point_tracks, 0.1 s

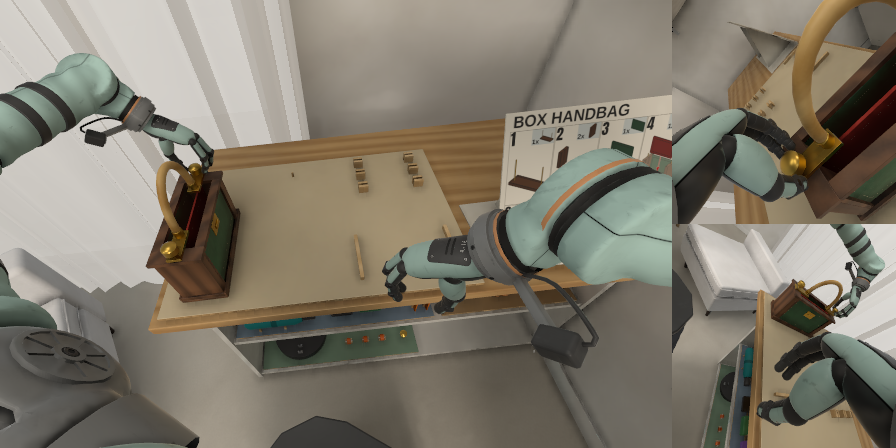R 101 89 363, 6 65 75, -89 -31 34, 36, tips 13 15 105, 20 64 105, 6 64 106. L -291 -116 623, 7 65 76, -99 12 -1, 28, tips 12 -18 104, 21 -59 105, 5 -59 106. Base. Head 27 42. Camera 547, -7 -65 -76
0: (438.0, 234.9, 0.273)
1: (442.3, 306.4, 0.354)
2: (396.4, 288.1, 0.373)
3: (0.013, 0.015, 0.105)
4: (0.020, 0.064, 0.105)
5: (0.006, 0.064, 0.106)
10: (165.2, 112.8, 0.532)
11: (182.1, 168.0, 0.623)
12: (205.5, 165.3, 0.624)
13: (0.012, -0.018, 0.104)
14: (0.021, -0.059, 0.105)
15: (0.005, -0.059, 0.106)
base: (0.000, 0.000, 0.000)
head: (0.473, 0.732)

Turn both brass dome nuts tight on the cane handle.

0: (438.1, 234.8, 0.273)
1: (442.3, 306.4, 0.354)
2: (396.5, 288.1, 0.373)
10: (165.3, 112.8, 0.532)
11: (181.2, 168.1, 0.623)
12: (206.5, 165.2, 0.624)
13: (0.012, -0.017, 0.104)
14: (0.021, -0.061, 0.105)
15: (0.005, -0.062, 0.106)
head: (0.470, 0.733)
